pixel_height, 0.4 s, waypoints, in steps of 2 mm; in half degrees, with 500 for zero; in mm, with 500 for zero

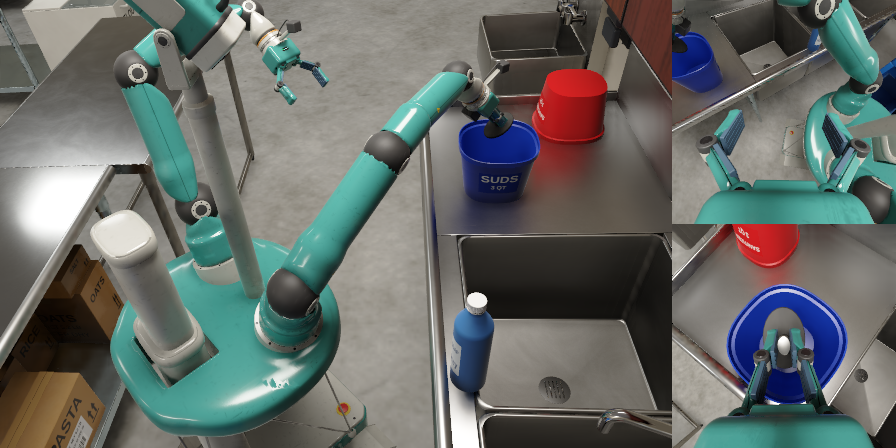R 338 803 1212, 54 76 37, 57 0 -82, 14. L -120 640 1135, 56 62 -55, -66 -7 -75, 96. Camera 1902, -7 68 73, 100 10 0

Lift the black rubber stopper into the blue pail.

R499155485490500514486 L310092631
